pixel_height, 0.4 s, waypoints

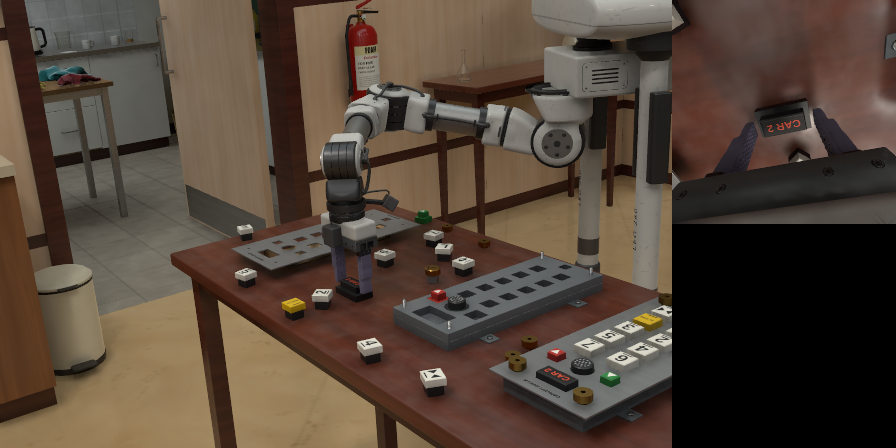R -13 555 1400, 1 100 0, 55 0 -84, 70. Base. Camera 585, -2 30 95, 100 8 0

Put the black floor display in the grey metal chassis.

R352280029500500500474 B500500500
